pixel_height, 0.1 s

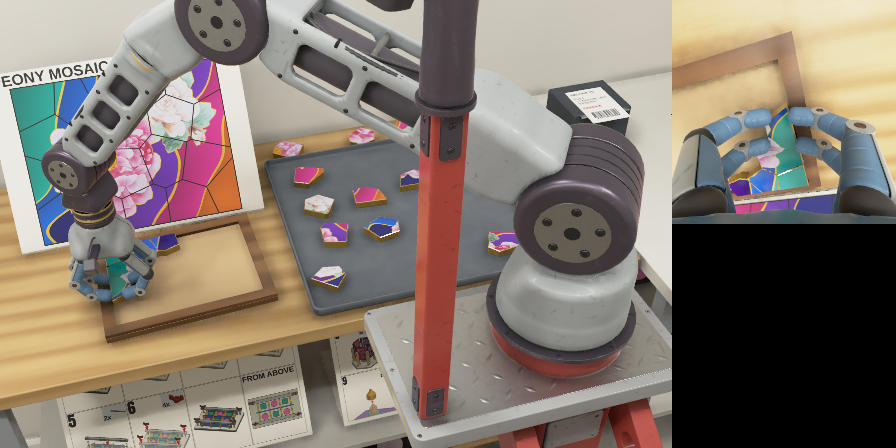R -376 879 934, 0 100 1, -100 0 -9, 16, tips 18 -20 130, 18 12 130, -18 20 130, -18 -23 131. Base. Camera 903, -2 63 78, 100 4 0

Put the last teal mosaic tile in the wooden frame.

R116291021500500500485t500503499i500493497m500493497r500511494 B500500500
